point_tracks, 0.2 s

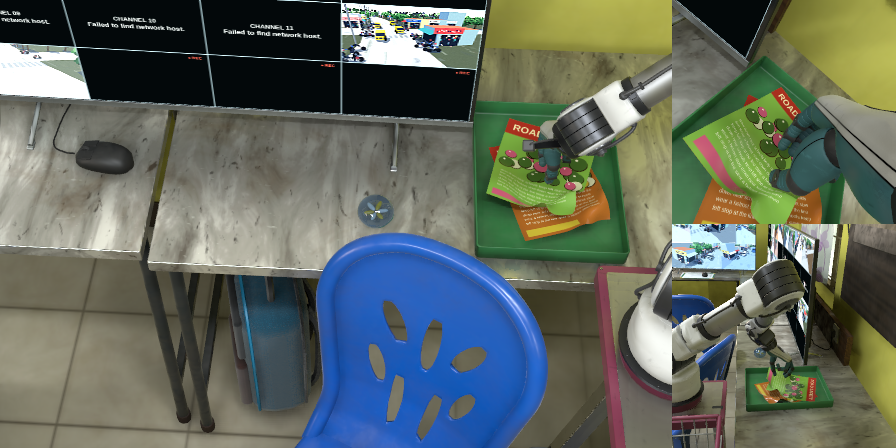R 370 -91 1811, 3 68 74, 0 -74 68, 27, tips 16 34 124, 21 76 126, 4 77 126, -9 33 67. Camera 1490, 0 -59 -81
0: (556.8, 118.8, 1.723)
1: (549.7, 180.2, 1.795)
2: (545.8, 161.2, 1.827)
3: (0.016, 0.034, 0.124)
4: (0.021, 0.076, 0.126)
5: (0.004, 0.077, 0.126)
6: (-0.009, 0.033, 0.067)

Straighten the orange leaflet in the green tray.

0: (555.1, 123.3, 1.726)
1: (545.7, 183.2, 1.801)
2: (546.2, 163.6, 1.832)
3: (0.016, 0.033, 0.125)
